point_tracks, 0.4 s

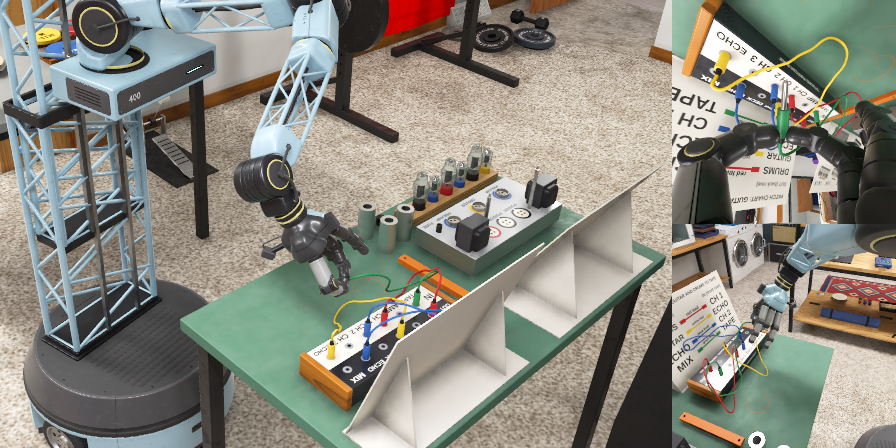R 20 114 1654, 55 71 44, 8 -57 82, 5, tips 0 -17 156, 30 94 176, 0 12 159, -30 94 176. Base. Camera 1184, 5 -83 -55
0: (310.7, 238.0, 1.602)
1: (344.5, 284.9, 1.644)
2: (345.4, 276.9, 1.665)
3: (0.000, -0.017, 0.156)
4: (0.030, 0.094, 0.176)
5: (0.000, 0.012, 0.159)
6: (-0.030, 0.094, 0.176)
base: (0.000, 0.000, 0.000)

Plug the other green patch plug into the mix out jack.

0: (309.5, 272.8, 1.536)
1: (359.9, 310.7, 1.562)
2: (360.6, 303.8, 1.579)
3: (0.000, -0.003, 0.148)
4: (0.030, 0.095, 0.176)
5: (0.000, -0.014, 0.143)
6: (-0.030, 0.095, 0.176)
